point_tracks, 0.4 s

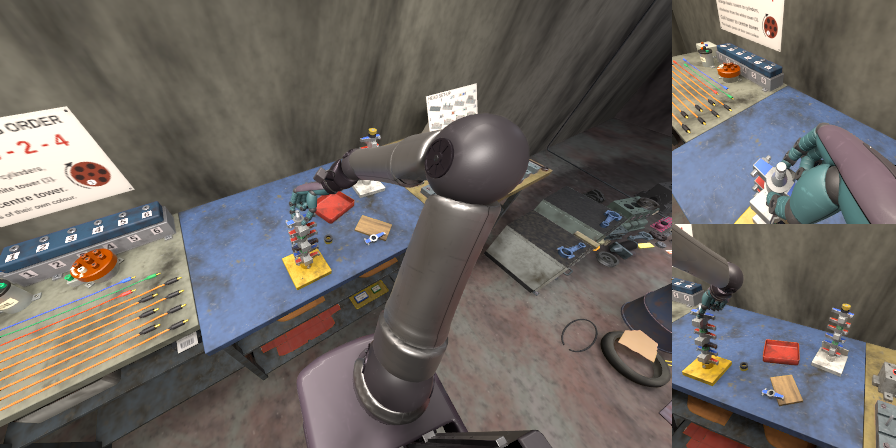R -109 -17 706, -31 87 39, -79 -46 40, 14, tips 15 26 124, 15 67 125, 6 44 74, -10 41 66, -21 39 59. Base. Head -19 48. Camera 1638, 0 -66 -75
0: (309.0, 179.1, 0.660)
1: (302.4, 219.8, 0.699)
2: (294.1, 214.7, 0.713)
3: (0.015, 0.026, 0.124)
4: (0.015, 0.067, 0.125)
5: (0.006, 0.044, 0.074)
6: (-0.010, 0.041, 0.066)
7: (-0.021, 0.039, 0.059)
base: (0.000, 0.000, 0.000)
head: (-0.340, 0.843)

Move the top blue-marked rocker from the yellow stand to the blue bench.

0: (307.7, 163.4, 0.623)
1: (299.0, 206.2, 0.665)
2: (293.9, 203.2, 0.674)
3: (0.018, 0.049, 0.118)
4: (0.019, 0.044, 0.118)
5: (0.006, 0.044, 0.069)
6: (-0.010, 0.041, 0.060)
7: (-0.020, 0.039, 0.055)
head: (-0.338, 0.843)
